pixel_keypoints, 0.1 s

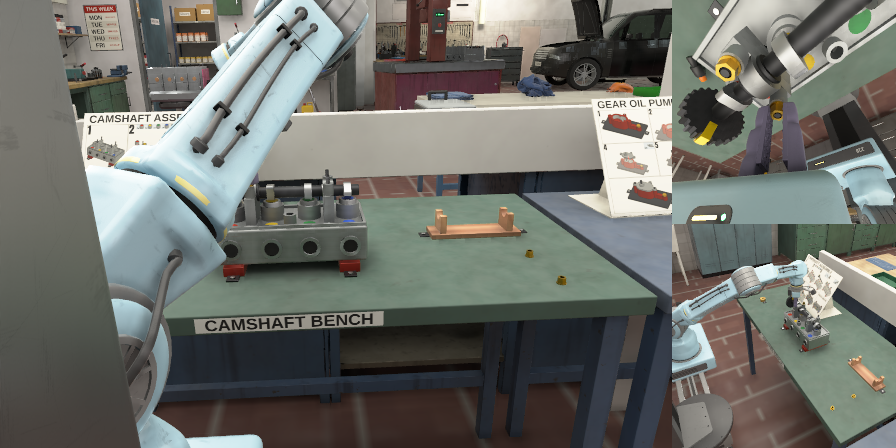R -153 -84 885, 3 94 33, 91 12 -41, 12. Base. Camera 395, -2 -94 -34

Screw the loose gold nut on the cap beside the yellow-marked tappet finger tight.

R408328498409428502418432495 B500500500
